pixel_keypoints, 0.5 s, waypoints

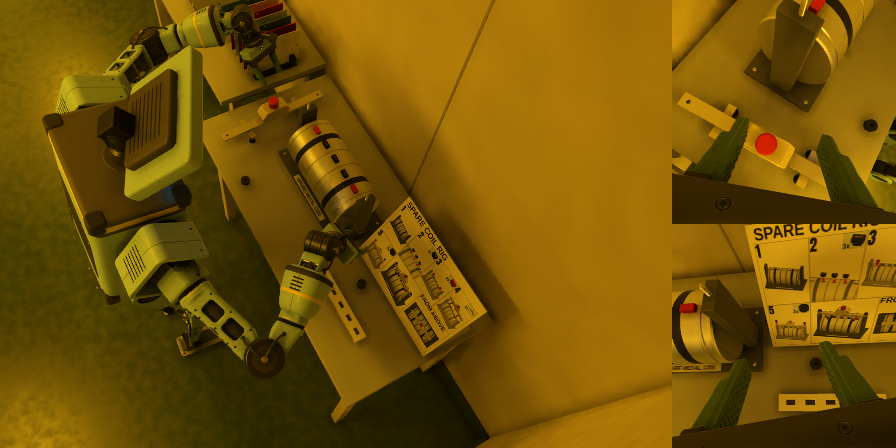R 52 52 1649, 43 -1 90, 63 72 -29, 65. L -218 -498 1936, 35 69 63, -64 67 -38, 65. Base. Camera 1826, 9 -43 -90

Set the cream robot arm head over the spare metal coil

R499528500 L425272575428325573446308570 B500500500
